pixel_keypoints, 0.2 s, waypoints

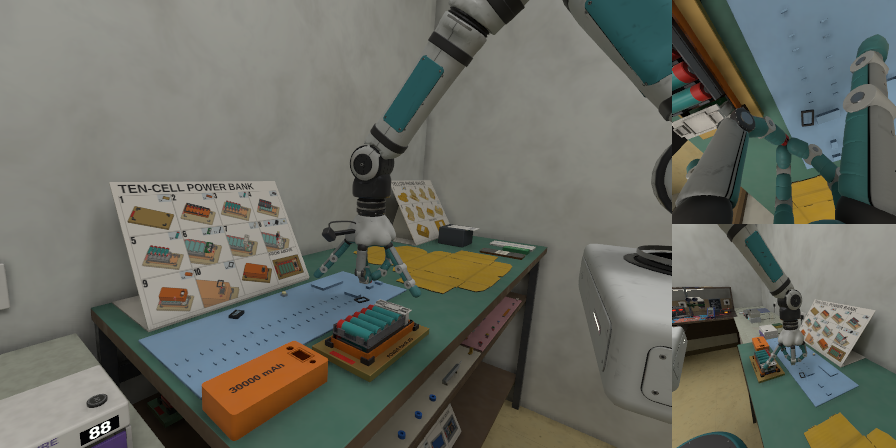R 72 123 716, 0 97 25, 43 -22 87, 7, tips 0 -11 132, 108 -35 134, 7 9 133, -7 9 133, -108 -35 133. Base. Camera 305, 3 -99 -16

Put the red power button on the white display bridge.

R558515377555607387558601380t500501500i503499498m499500500r501499499l498499498 B500500500
